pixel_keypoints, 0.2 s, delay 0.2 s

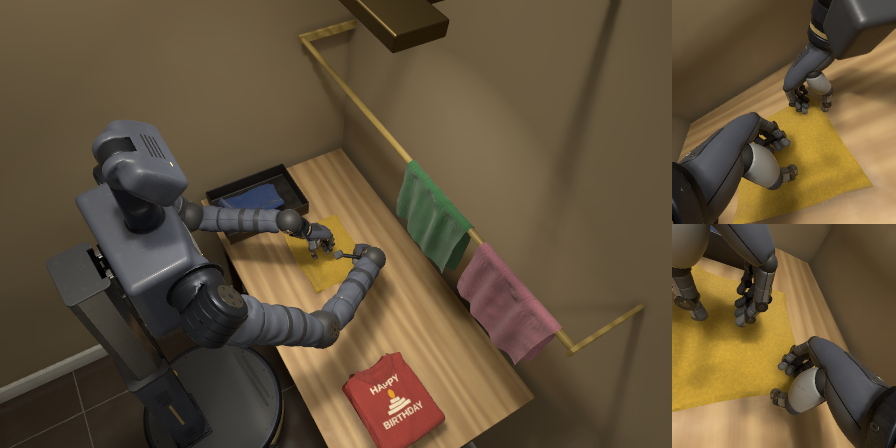R 67 145 1671, -17 63 76, 4 -76 65, 30, tips 15 24 124, 21 70 125, 4 69 126, -12 70 122, -28 73 109. L -49 96 1642, -2 70 71, -81 40 -42, 30, tips 15 -24 125, 21 -69 125, 4 -69 125, -13 -70 122, -28 -72 109. Base. Camera 2248, 4 -59 -81

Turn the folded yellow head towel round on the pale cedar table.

R526532501519574499519552503t500500500i500499500m500502501r500501500l500500500 L482525483477566485487558483t500500499i500500500m500500500r500500500l500500500 B500500500
